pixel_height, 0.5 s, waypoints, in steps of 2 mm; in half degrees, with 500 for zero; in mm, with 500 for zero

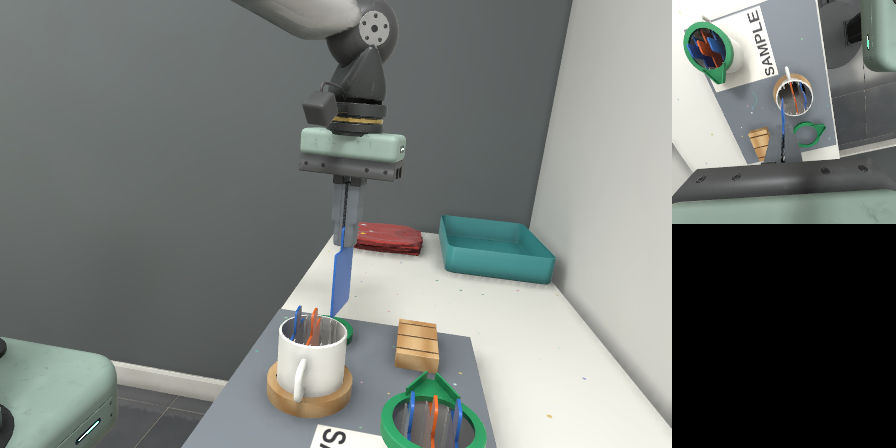R 22 144 508, 0 100 0, -94 0 35, 2. Camera 1200, 2 25 97, 100 -8 0

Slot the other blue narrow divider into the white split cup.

R336241525500480501498
